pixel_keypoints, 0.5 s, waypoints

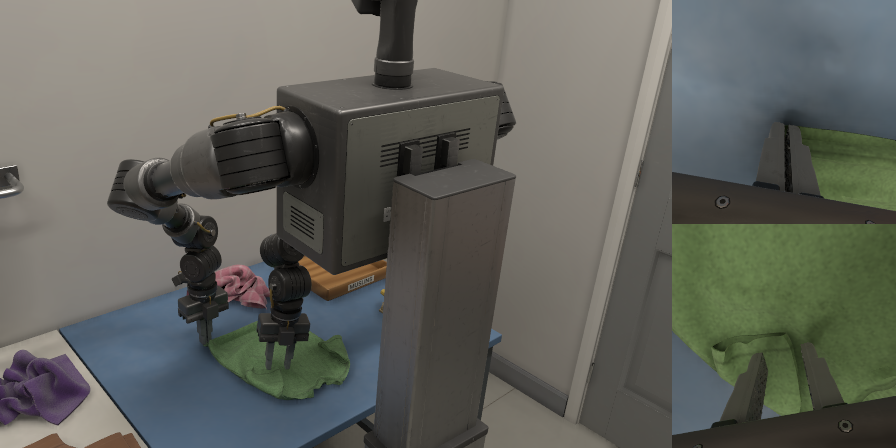R -133 319 1507, -16 91 38, 95 4 30, 32. L -319 278 1603, -3 91 42, 77 -24 59, 2. Base. Camera 1755, 4 -91 -41

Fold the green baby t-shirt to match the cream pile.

R445649502430716503448715501 L367605500372667499366669501 B500500500
